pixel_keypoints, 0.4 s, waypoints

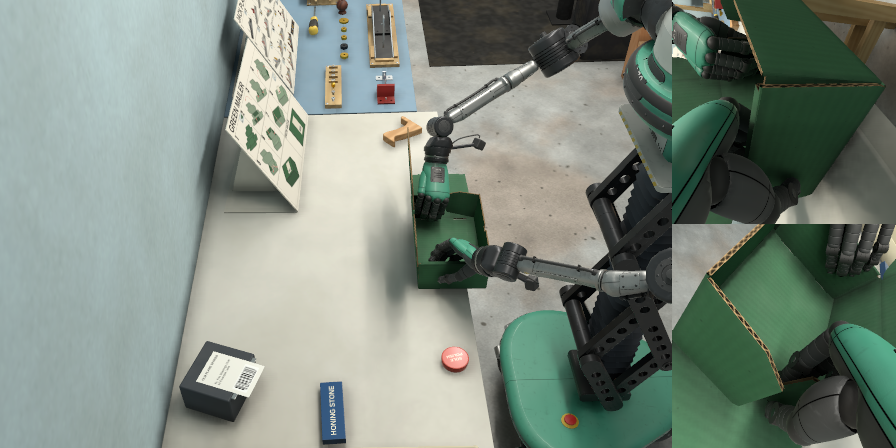R 245 -21 1845, -11 73 68, -1 68 -73, 0, tips 16 37 124, 21 50 125, 4 52 124, -12 50 122, -27 49 109. L 241 116 1664, -63 54 56, -3 70 -72, 8, tips 14 -37 122, 20 -60 124, 4 -60 125, -12 -60 121, -28 -61 110. Base. Camera 2085, -4 -72 -69

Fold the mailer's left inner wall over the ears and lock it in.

R606427498596475501597490494t500489500i500514500m500511500r500511500l500514500 L642501477609562478608538487t500513501i500489500m500488500r500489500l499487500 B500500500
